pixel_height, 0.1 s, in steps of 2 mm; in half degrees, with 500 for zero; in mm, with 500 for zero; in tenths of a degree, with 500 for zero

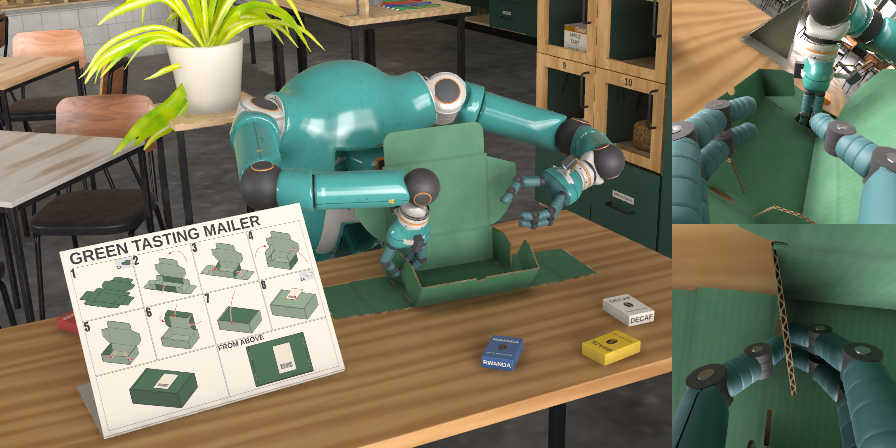R 86 795 1902, -19 89 42, 90 -1 43, 0, tips 0 -5 144, 12 7 146, -12 9 147. L 327 671 1898, -87 24 -44, -50 -46 73, 43, tips 0 30 145, 12 -29 147, -12 -29 146. Base. Camera 1608, -2 34 94, 100 5 0

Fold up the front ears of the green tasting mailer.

R397272403500500500501t500521488i500480491m500478489 L517215465500500500501t500500500i500500499m500500500 B500500500
